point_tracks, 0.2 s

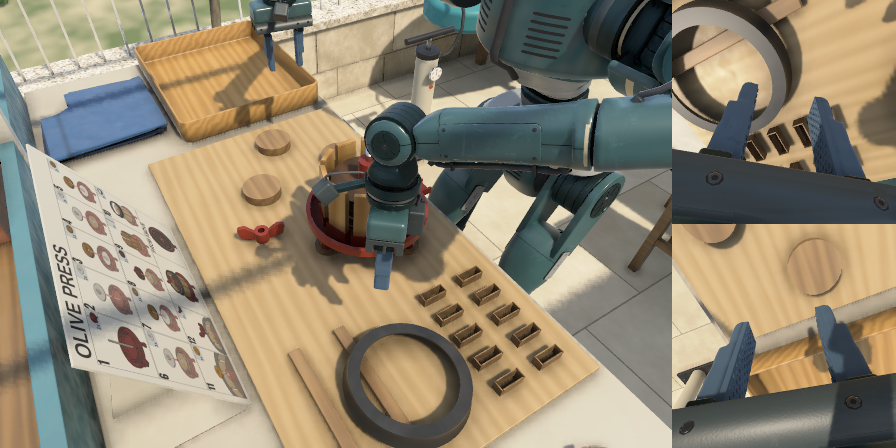R -104 -332 988, 1 70 71, -94 26 -24, 47. L 67 63 681, -2 80 60, 18 -59 79, 40. Base. Camera 694, -1 -70 -71
0: (278.8, 0.1, 0.903)
1: (300.0, 57.6, 0.996)
2: (268.5, 63.4, 0.980)
10: (389.9, 197.2, 0.609)
11: (384.6, 254.5, 0.705)
12: (380.4, 282.5, 0.658)
base: (0.000, 0.000, 0.000)

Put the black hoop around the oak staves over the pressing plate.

0: (278.9, 0.1, 0.903)
1: (300.1, 57.6, 0.996)
2: (268.6, 63.4, 0.980)
10: (407.3, 231.3, 0.591)
11: (396.7, 288.7, 0.683)
12: (401.1, 319.3, 0.633)
